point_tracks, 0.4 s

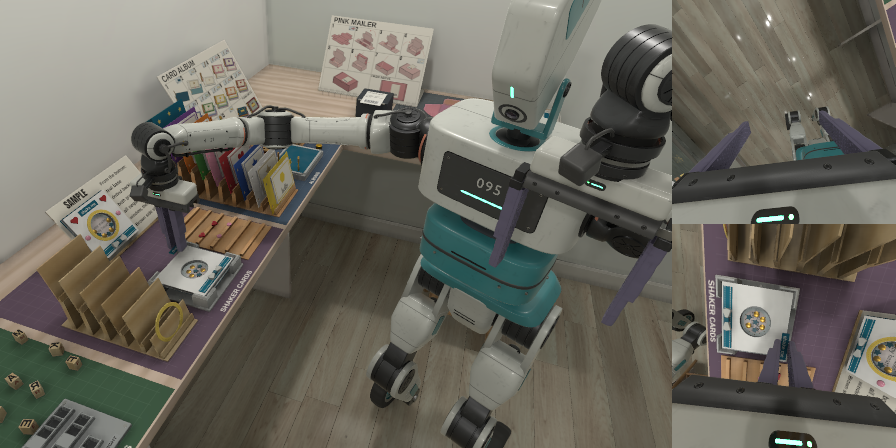R -361 44 1033, -4 78 62, -95 -22 22, 13. L 261 70 550, -4 78 62, -76 -43 49, 128. Base. Camera 1603, 4 -78 -62
0: (165.8, 199.3, 0.959)
1: (182.4, 244.1, 1.030)
2: (169.5, 240.7, 1.037)
10: (589.5, 199.9, 0.476)
11: (494.1, 252.4, 0.587)
12: (615.7, 313.1, 0.514)
base: (0.000, 0.000, 0.000)

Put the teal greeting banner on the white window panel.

0: (163.4, 213.9, 0.942)
1: (179.4, 258.2, 1.013)
2: (167.8, 255.1, 1.020)
10: (589.6, 200.0, 0.476)
11: (494.1, 252.4, 0.587)
12: (615.7, 313.2, 0.514)
